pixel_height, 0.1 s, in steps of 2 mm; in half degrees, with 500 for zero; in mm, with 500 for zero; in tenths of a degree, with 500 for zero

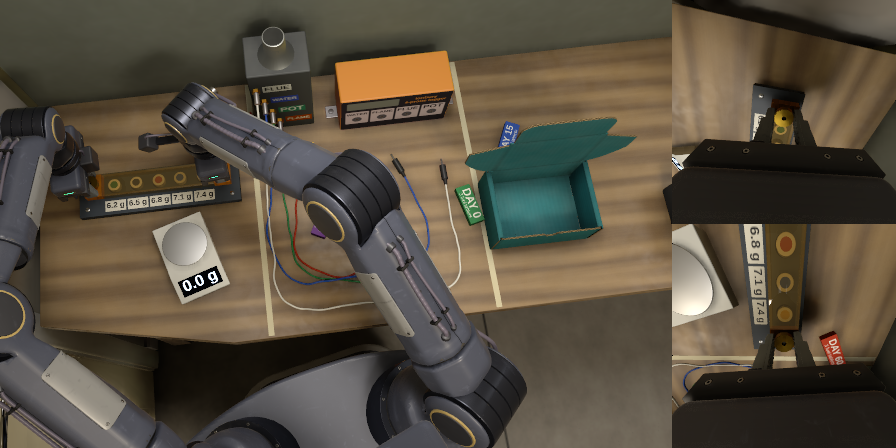R -208 1079 410, -1 100 0, -22 0 97, 26. L -435 1079 382, 0 100 0, -22 0 98, 26. Base. Camera 1965, 0 96 27, 100 0 0

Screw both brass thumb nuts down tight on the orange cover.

R219167443499554499494 L088182443500553500494 B500500500
